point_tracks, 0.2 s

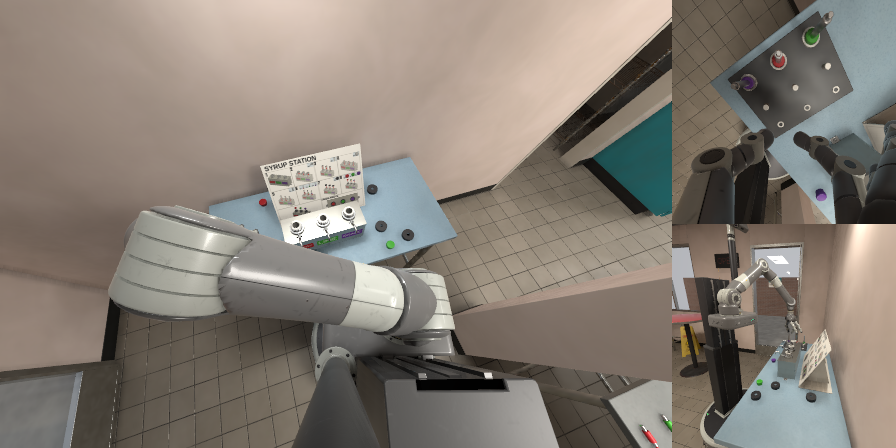R -373 132 809, 3 41 91, 33 -86 38, 25, tips 0 -26 176, 30 124 157, 0 23 178, -30 124 157. Base. Head 0 63. Camera 944, 0 -45 -89
0: (214.7, 249.4, 0.700)
1: (228.6, 265.5, 0.800)
2: (235.0, 253.9, 0.818)
3: (0.000, -0.026, 0.176)
4: (0.030, 0.124, 0.157)
5: (0.000, 0.023, 0.178)
6: (-0.030, 0.124, 0.157)
base: (0.000, 0.000, 0.000)
head: (-0.008, 1.102)

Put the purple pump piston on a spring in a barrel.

0: (199.4, 260.5, 0.696)
1: (214.7, 275.3, 0.797)
2: (222.2, 263.4, 0.814)
4: (0.030, 0.125, 0.156)
5: (0.000, 0.024, 0.178)
